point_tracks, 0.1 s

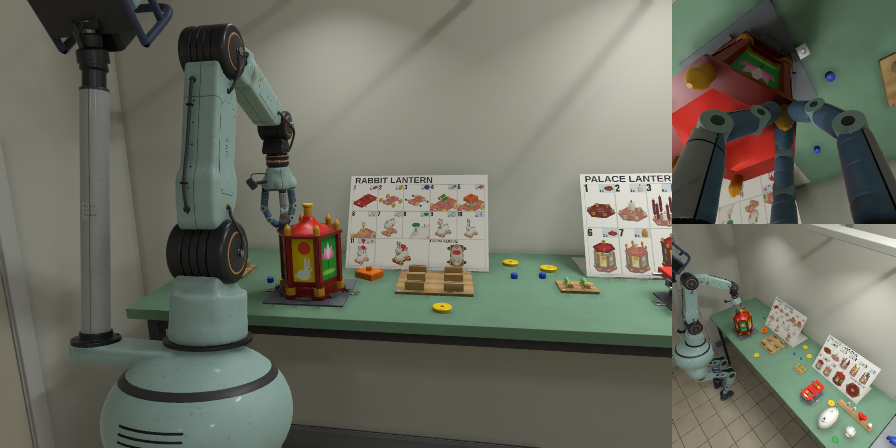R -144 -3 1364, 4 98 21, -30 -19 93, 9, tips 0 -12 145, 11 6 145, -12 7 145. Base. Camera 1274, -4 -98 -21
0: (277.5, 176.4, 1.338)
1: (281.5, 222.8, 1.350)
2: (279.3, 220.6, 1.378)
3: (0.000, -0.012, 0.145)
4: (0.011, 0.006, 0.145)
5: (-0.012, 0.007, 0.145)
base: (0.000, 0.000, 0.000)

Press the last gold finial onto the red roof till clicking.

0: (277.9, 176.8, 1.339)
1: (281.2, 222.8, 1.355)
2: (279.6, 221.4, 1.373)
3: (0.000, -0.011, 0.145)
4: (0.010, 0.006, 0.145)
5: (-0.011, 0.007, 0.145)
